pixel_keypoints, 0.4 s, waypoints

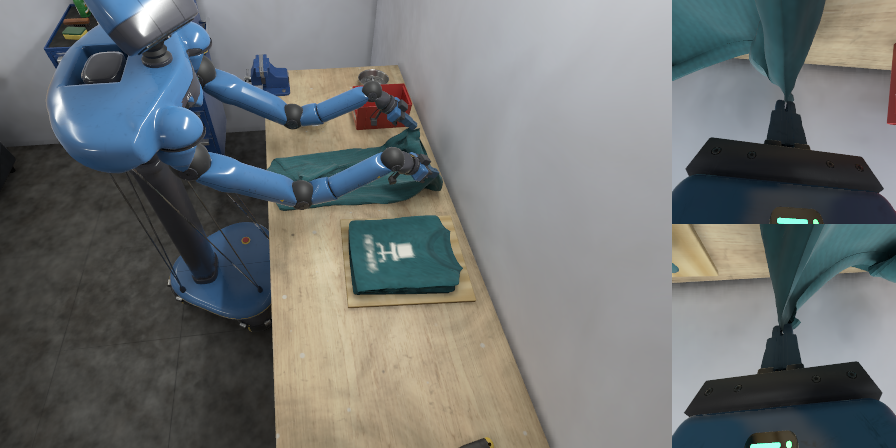R 344 -180 1330, 75 10 66, -37 -76 54, 2. L 304 -391 1493, 77 43 47, 10 -81 59, 2. Base. Camera 1991, 3 -58 -81

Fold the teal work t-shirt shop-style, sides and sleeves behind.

R571412472593424477591420473 L546308495568330494568338490 B500500500
